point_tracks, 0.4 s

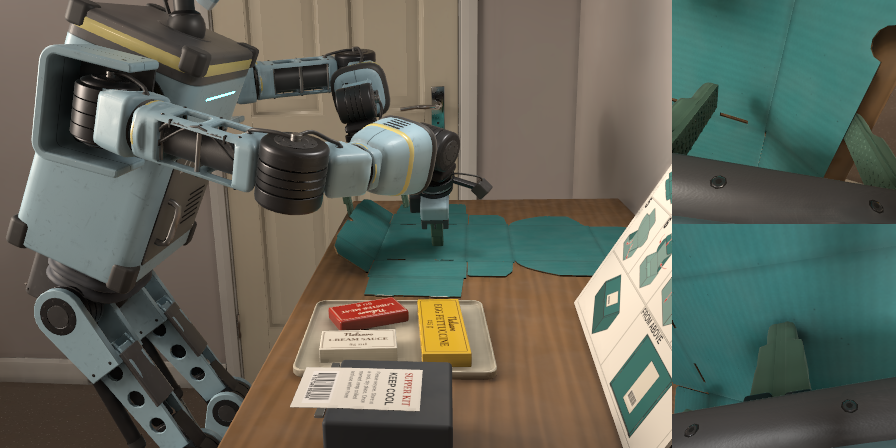R 189 28 1300, 14 75 64, -13 66 -74, 0. L 84 -37 1403, 22 95 23, -96 16 23, 102. Base. Camera 390, -5 -96 -26
0: (433.8, 187.5, 1.222)
1: (436.7, 234.6, 1.307)
2: (436.5, 241.9, 1.292)
10: (364.6, 146.6, 1.375)
11: (347.7, 209.7, 1.417)
12: (406.7, 199.6, 1.389)
base: (0.000, 0.000, 0.000)

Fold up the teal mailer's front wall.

0: (433.8, 195.0, 1.229)
1: (435.9, 242.1, 1.312)
2: (435.6, 249.4, 1.297)
10: (391.7, 128.8, 1.356)
11: (374.5, 193.5, 1.397)
12: (434.0, 182.5, 1.371)
